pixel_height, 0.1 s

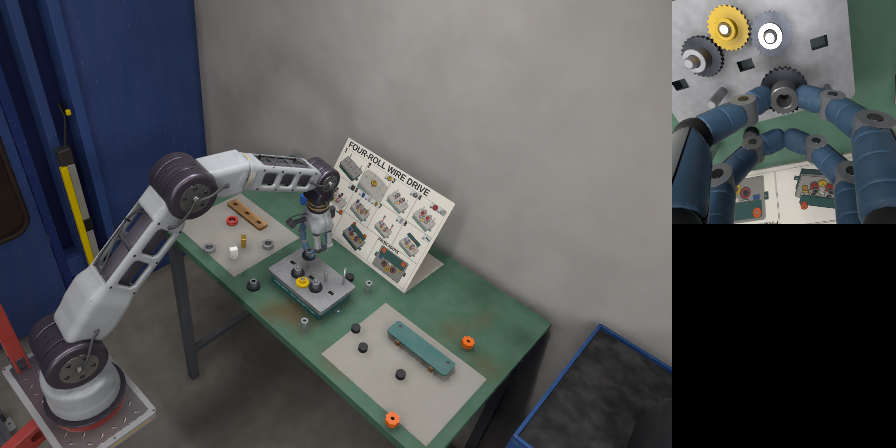R 31 1040 1101, 1 100 1, -52 0 86, 14, tips 19 -14 147, 18 16 147, -18 6 143, -18 -6 143. Base. Camera 1156, 6 65 76, 100 -9 0

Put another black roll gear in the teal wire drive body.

R314248111500500500486t500516493i500476489m500487493r500513493 B500500500
